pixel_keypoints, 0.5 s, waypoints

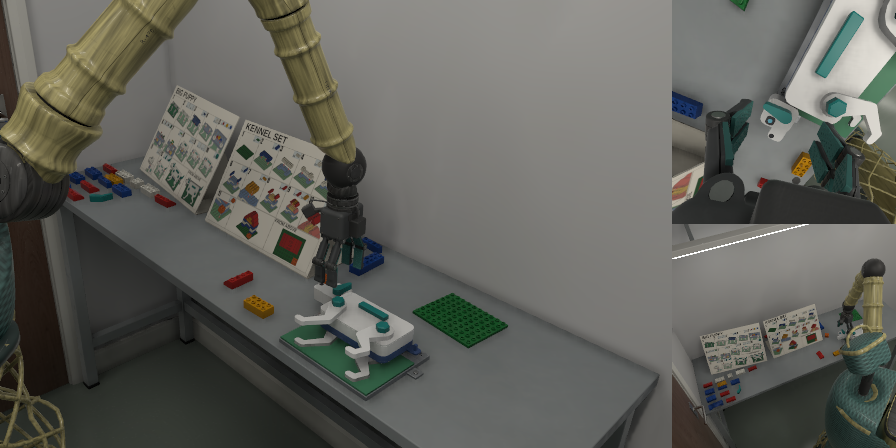R 7 96 1360, -4 90 43, -57 34 -75, 86. Base. Camera 781, 3 -90 -43

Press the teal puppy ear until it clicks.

R507503469502559485507608456 B500500500
